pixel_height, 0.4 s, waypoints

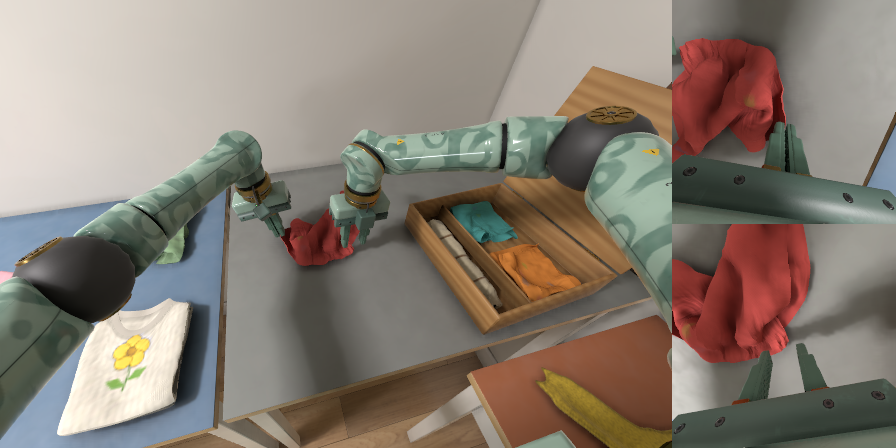R 40 454 393, -7 100 -2, 95 7 29, 32. L -136 463 429, 20 98 2, -97 20 -15, 2. Base. Head -14 46. Camera 503, 0 72 70, 100 0 0

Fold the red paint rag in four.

R352242038502471495506 L278230040500500500502 B500500500 E501500
